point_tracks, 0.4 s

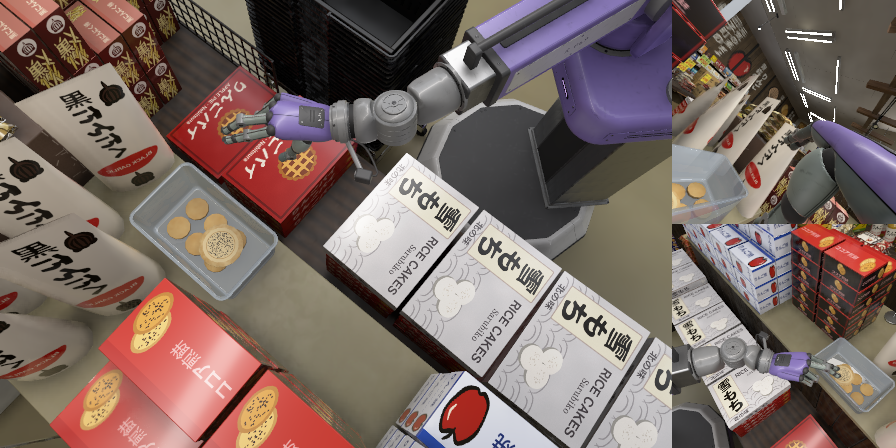R -129 -129 823, -70 21 68, -71 -22 -67, 93, tips 15 -10 122, 24 104 119, 6 105 123, -9 31 78, -18 32 70. Camera 960, 0 -30 -95
0: (304.9, 119.0, 0.742)
1: (283.3, 155.3, 0.861)
2: (227.4, 133.3, 0.785)
3: (0.015, -0.010, 0.122)
4: (0.024, 0.104, 0.119)
5: (0.006, 0.105, 0.123)
6: (-0.009, 0.031, 0.078)
7: (-0.018, 0.032, 0.070)

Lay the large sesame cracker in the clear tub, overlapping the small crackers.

done
